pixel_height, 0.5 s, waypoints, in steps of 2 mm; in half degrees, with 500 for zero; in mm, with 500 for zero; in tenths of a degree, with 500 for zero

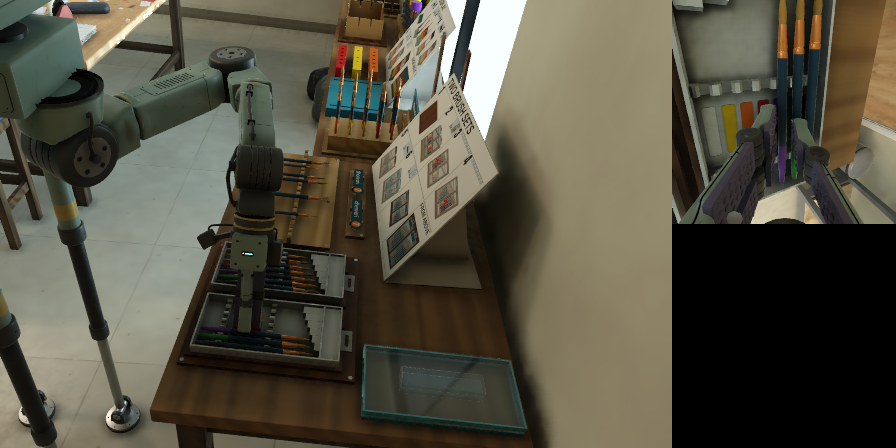R -82 672 606, -3 90 -43, -5 -43 -90, 14. Base. Camera 1517, 6 61 79, 100 -10 0

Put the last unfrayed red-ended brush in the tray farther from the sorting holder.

R252280436506500500497 B500500500
